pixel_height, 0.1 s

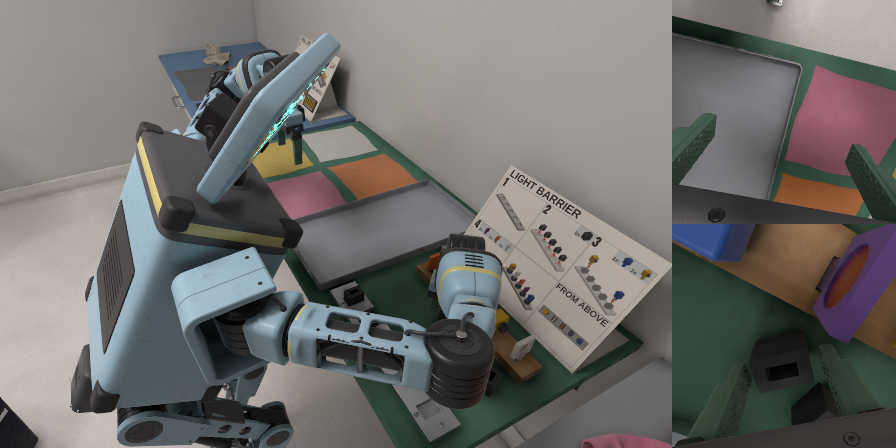R 262 792 641, 0 100 -2, 92 0 -39, 59. L -127 544 1008, 1 100 0, -45 1 90, 110. Base. Camera 830, 0 62 78, 100 0 0

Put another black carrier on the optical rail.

R447318032500500500500 L289149284500500500500 B500500500
